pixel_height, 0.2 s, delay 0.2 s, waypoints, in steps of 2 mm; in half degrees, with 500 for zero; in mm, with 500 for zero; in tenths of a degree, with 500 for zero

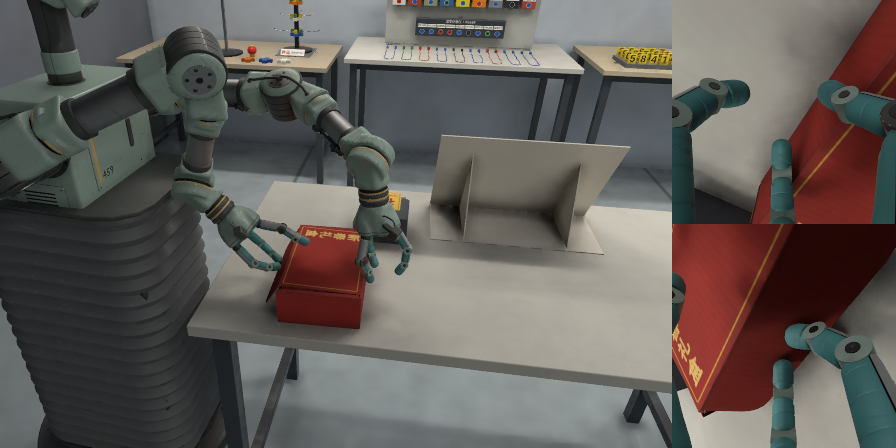R -118 623 910, 70 71 -10, -70 71 10, 67, tips 0 -81 146, 6 6 146, -29 16 149. L 100 618 878, 13 98 -13, -64 -2 -77, 56, tips 0 36 147, 32 -18 147, -30 -19 146. Base. Camera 1469, 1 50 86, 100 -1 0

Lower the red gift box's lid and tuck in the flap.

R278264419501499510498t500500500i501499500m500493500 L377269425500498500506t500500500i500501500m486509500 B500500500
